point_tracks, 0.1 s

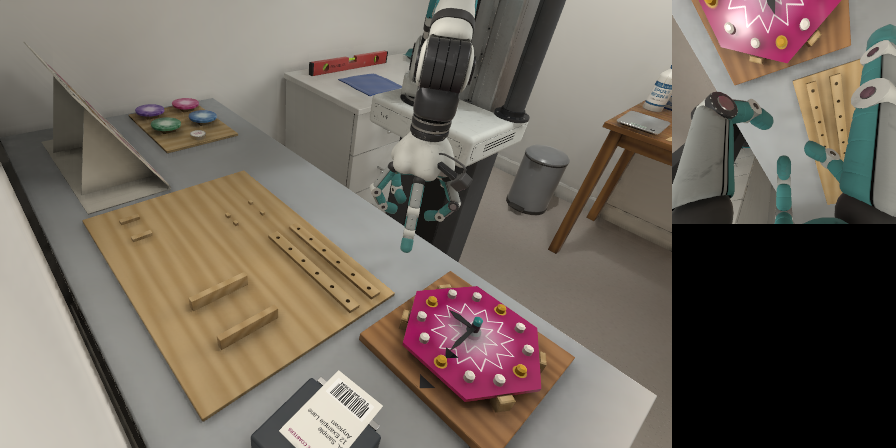R 133 -21 722, -8 80 59, -86 -36 37, 50, tips 0 -33 134, 113 -37 129, 20 27 134, -20 27 133, -108 -35 133. Base. Camera 1378, 8 -79 -60
0: (423.6, 149.8, 0.651)
1: (428.0, 217.9, 0.709)
2: (391.6, 204.2, 0.735)
3: (0.000, -0.033, 0.134)
4: (0.113, -0.037, 0.129)
5: (0.020, 0.027, 0.134)
6: (-0.020, 0.027, 0.133)
7: (-0.108, -0.035, 0.133)
base: (0.000, 0.000, 0.000)

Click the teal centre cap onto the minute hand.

0: (407.3, 135.6, 0.674)
1: (412.7, 202.6, 0.733)
2: (377.8, 189.5, 0.759)
4: (0.113, -0.037, 0.130)
5: (0.020, 0.027, 0.133)
7: (-0.112, -0.036, 0.129)
